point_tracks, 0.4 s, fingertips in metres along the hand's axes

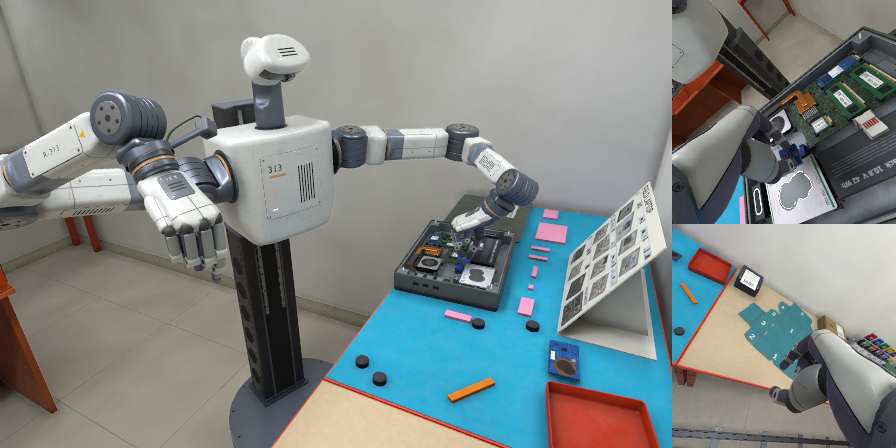R -180 60 595, 5 91 41, 73 25 -63, 15, tips 15 25 125, 15 68 125, 6 43 74, -10 41 66, -22 39 60. L 341 72 1123, 4 91 41, 89 15 -42, 6, tips 15 -32 125, 15 -61 126, 7 -45 63, -10 -42 56, -22 -42 51. Base. Camera 628, -5 -91 -41
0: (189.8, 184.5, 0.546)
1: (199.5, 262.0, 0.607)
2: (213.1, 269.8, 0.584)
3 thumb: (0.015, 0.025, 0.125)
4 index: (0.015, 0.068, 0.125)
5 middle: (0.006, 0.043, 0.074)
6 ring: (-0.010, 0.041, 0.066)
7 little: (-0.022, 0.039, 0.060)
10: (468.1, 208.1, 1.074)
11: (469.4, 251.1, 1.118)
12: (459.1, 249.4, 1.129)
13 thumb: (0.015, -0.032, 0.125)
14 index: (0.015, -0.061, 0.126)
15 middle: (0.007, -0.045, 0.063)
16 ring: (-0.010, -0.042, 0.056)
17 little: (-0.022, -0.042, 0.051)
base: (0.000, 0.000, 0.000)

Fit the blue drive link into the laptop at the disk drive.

0: (189.9, 184.5, 0.546)
1: (199.6, 262.0, 0.607)
2: (213.2, 269.9, 0.584)
3 thumb: (0.015, 0.026, 0.125)
5 middle: (0.006, 0.043, 0.075)
7 little: (-0.021, 0.039, 0.060)
10: (466.5, 214.9, 1.083)
11: (466.7, 256.9, 1.129)
12: (459.0, 255.6, 1.137)
13 thumb: (0.016, -0.045, 0.121)
14 index: (0.017, -0.048, 0.122)
16 ring: (-0.010, -0.042, 0.057)
